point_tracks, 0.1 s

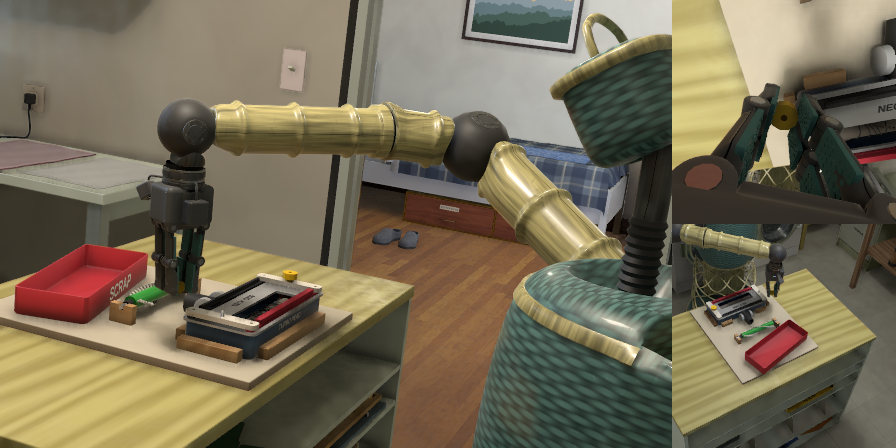R -242 83 1583, -10 97 21, 76 -6 64, 22. Camera 575, 11 -97 -22
0: (181.1, 200.6, 1.558)
1: (163.8, 279.2, 1.570)
2: (187.4, 276.7, 1.597)

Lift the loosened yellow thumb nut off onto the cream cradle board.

0: (156.4, 213.5, 1.564)
1: (143.6, 290.0, 1.586)
2: (157.0, 290.4, 1.592)
